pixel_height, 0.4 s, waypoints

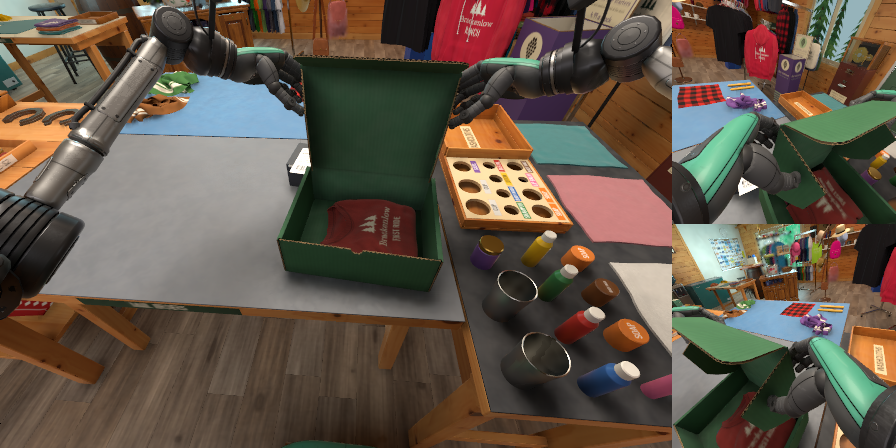R 195 226 482, -73 69 -4, -12 -6 99, 53, tips 16 14 125, 21 82 125, 4 81 125, -13 82 121, -28 84 109. L -59 223 528, 70 68 -22, -36 7 -93, 53, tips 16 -13 125, 21 -81 125, 4 -81 125, -13 -82 122, -28 -84 109. Base. Head 6 40. Camera 504, -1 73 68, 100 1 0

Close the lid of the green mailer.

R449115276507497499501t502499499i500500500m500500500r500500500l500499500 L303104279507502499499t501500499i500499501m500500501r500500500l500500500 B500500500
